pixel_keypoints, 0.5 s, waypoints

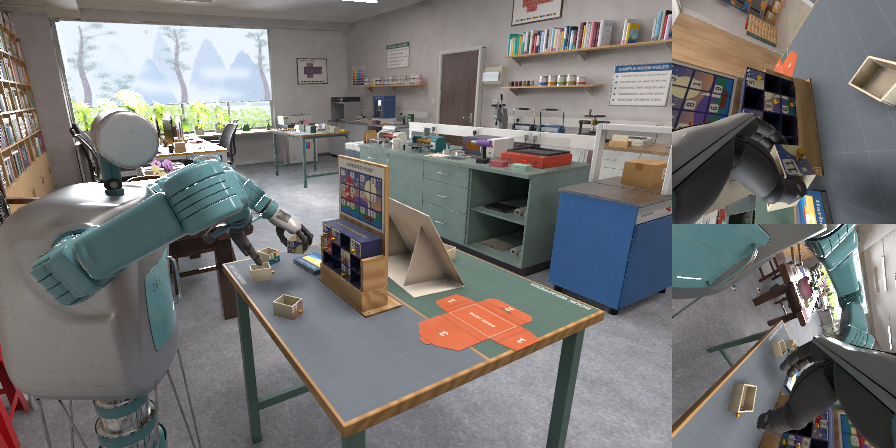R -216 81 1082, 39 79 46, -48 -25 84, 68, tips 15 5 125, 21 88 125, 4 88 126. L -127 66 1346, 18 70 70, -94 -8 33, 48, tips 15 -15 124, 21 -78 125, 4 -78 125. Base. Camera 628, -3 -95 -30

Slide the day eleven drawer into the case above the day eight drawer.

R392490500422555497411537503t500500500i500500500m500500500 L448494444465530444474537428t501481497i500512498m500508498 B500500500
